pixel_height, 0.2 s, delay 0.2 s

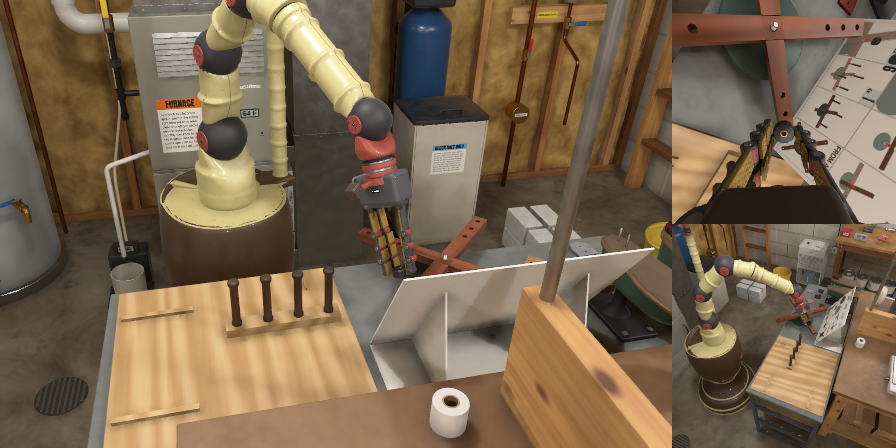R 130 665 955, 23 92 -32, 72 -38 -58, 34. Base. Camera 793, 1 52 85, 100 -1 0

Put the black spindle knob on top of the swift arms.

R427240139499416533492 B500500500
